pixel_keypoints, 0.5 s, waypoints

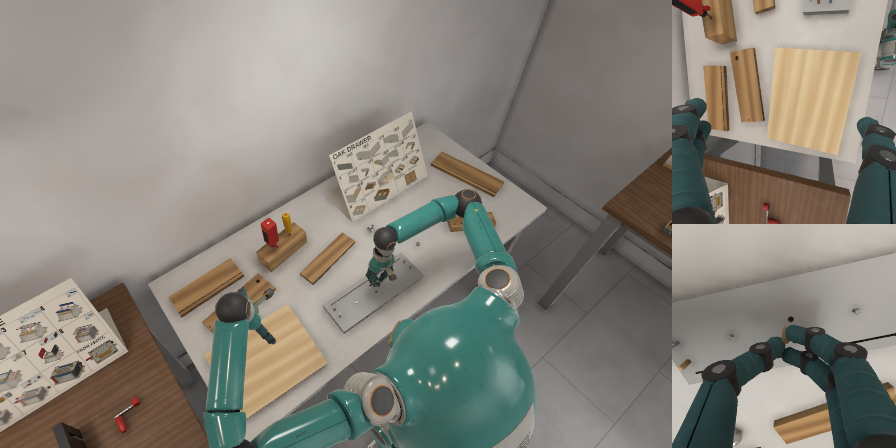R 151 194 1501, 0 64 77, -88 36 -30, 0, tips 0 -8 145, 12 9 147, -12 4 145. L -216 247 1153, 3 27 96, 60 76 -23, 126, tips 0 80 143, 12 -79 144, -12 -79 144. Base. Camera 1403, -2 -60 -80

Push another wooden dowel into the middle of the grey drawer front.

R543555497542583498537586497t500505498i500494498m500500500 L409631500t500501500i500500500m500500500 B500500500
